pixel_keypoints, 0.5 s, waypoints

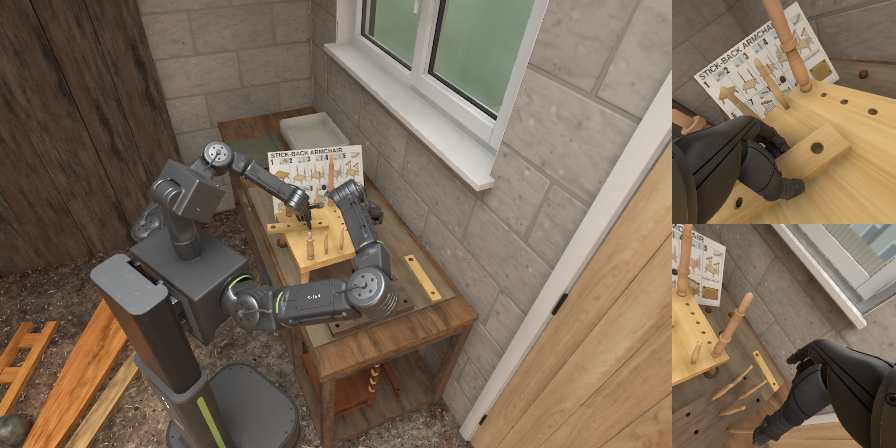R 90 6 1206, -2 74 68, 73 -45 51, 60, tips 12 -10 103, 12 89 104, 5 36 63, -8 34 56, -18 32 53. L -103 -5 1551, 17 77 61, 13 60 -79, 35, tips 13 -12 105, 17 -59 106, 3 -60 105, -10 -60 102, -23 -55 91. Base. Camera 1243, 2 -73 -68

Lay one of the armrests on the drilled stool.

R532455500520510502537494498t500500501i500500500m500500499r500500500l500500498 L466459501473505497472489503t500504500i500497500m500496500r500496500l500496500 B500500500
